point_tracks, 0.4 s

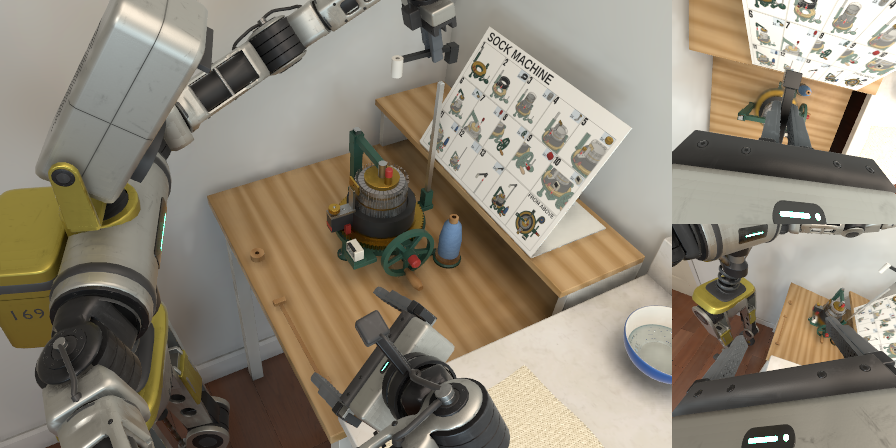R 21 131 718, -42 -19 89, 60 -79 12, 110. L 187 -327 1204, 23 63 75, 44 62 -65, 11. Base. Camera 1061, 0 -72 -69
0: (408.6, 381.6, 0.611)
1: (318.9, 385.6, 0.710)
2: (386.9, 292.3, 0.725)
10: (425.1, -4.8, 1.115)
11: (437.3, 55.1, 1.194)
12: (428.5, 48.0, 1.214)
base: (0.000, 0.000, 0.000)

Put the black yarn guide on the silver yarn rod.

0: (408.9, 381.1, 0.611)
1: (319.2, 385.2, 0.710)
2: (387.1, 292.0, 0.726)
10: (425.2, -1.6, 1.119)
11: (435.7, 56.3, 1.203)
12: (430.0, 51.5, 1.216)
